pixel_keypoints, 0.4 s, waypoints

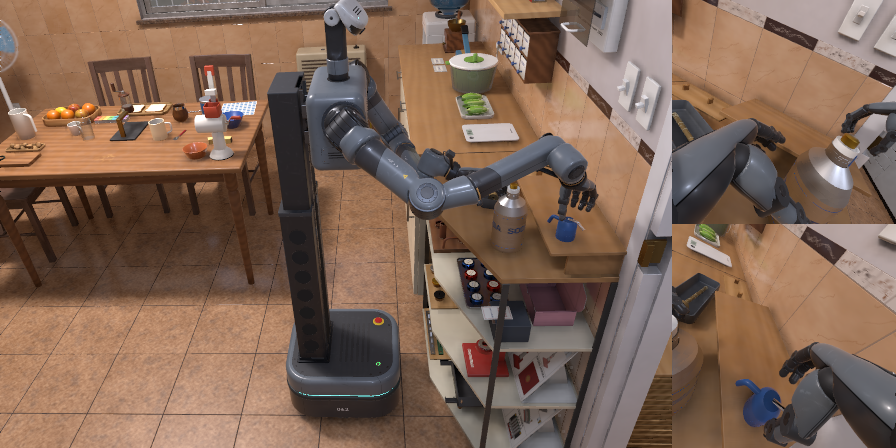R 652 -40 1506, 7 82 56, 75 -41 52, 61, tips 16 8 123, 27 85 124, 6 86 124, -16 86 121. L 488 -86 1674, 47 80 -36, -86 33 -40, 96, tips 17 13 122, 29 -106 123, 6 -107 125, -18 -107 121. Base. Camera 1036, -6 -83 -56

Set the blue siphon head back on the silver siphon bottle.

R736443518722507516735488519t500501500i500500500m500500500r500500500 L644428482653482483679466481t500499500i500500500m500501500r500500500 B500500500
